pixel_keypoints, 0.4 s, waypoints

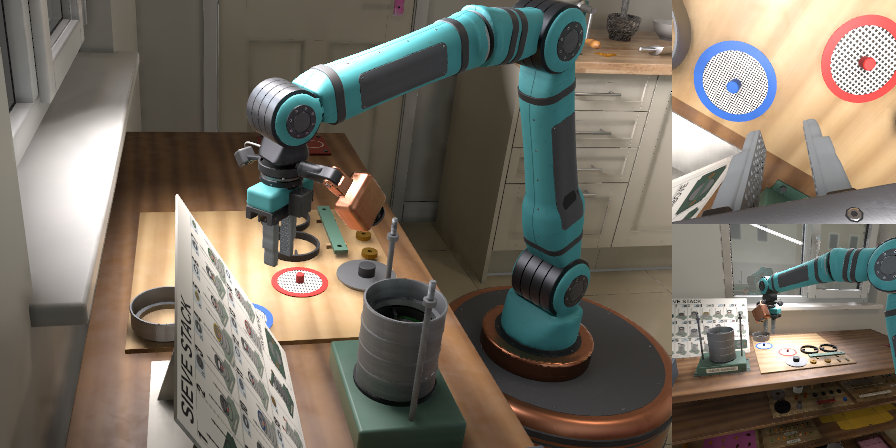R -88 44 1096, -7 90 44, 51 -35 79, 32. Camera 647, 7 -89 -44

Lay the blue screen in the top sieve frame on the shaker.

R411496501399610501420589501
